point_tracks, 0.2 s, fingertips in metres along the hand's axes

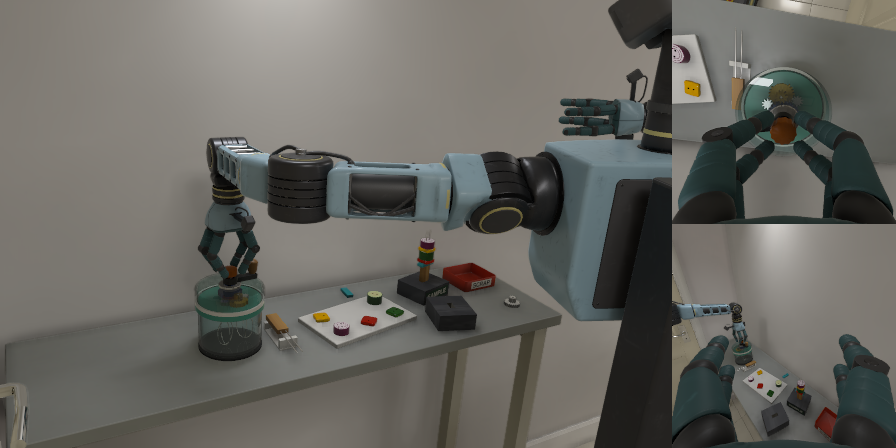R 464 -215 1217, -96 -6 27, 28 -32 91, 112, tips 19 -66 131, 19 66 131, -19 66 131, -19 -66 131. L -208 82 1189, -4 95 32, -82 15 -55, 20, tips 19 19 131, 19 -18 131, -19 -18 131, -19 19 131. Base. Camera 648, 5 -94 -33
0: (633.2, 116.4, 1.185)
1: (569.9, 121.0, 1.158)
2: (565.3, 110.2, 1.277)
3 thumb: (0.019, -0.066, 0.131)
4 index: (0.019, 0.066, 0.131)
5 middle: (-0.019, 0.066, 0.131)
6 ring: (-0.019, -0.066, 0.131)
10: (227.6, 206.4, 1.150)
11: (218.9, 267.1, 1.178)
12: (237.8, 263.2, 1.200)
13 thumb: (0.019, 0.019, 0.131)
14 index: (0.019, -0.018, 0.131)
15 middle: (-0.019, -0.018, 0.131)
16 ring: (-0.019, 0.019, 0.131)
base: (0.000, 0.000, 0.000)

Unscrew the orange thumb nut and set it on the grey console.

0: (633.1, 116.4, 1.185)
1: (569.9, 121.0, 1.158)
2: (565.2, 110.2, 1.277)
10: (227.9, 206.7, 1.151)
11: (218.3, 265.0, 1.189)
12: (239.0, 265.9, 1.189)
13 thumb: (0.018, 0.019, 0.131)
15 middle: (-0.019, -0.019, 0.131)
16 ring: (-0.019, 0.018, 0.130)
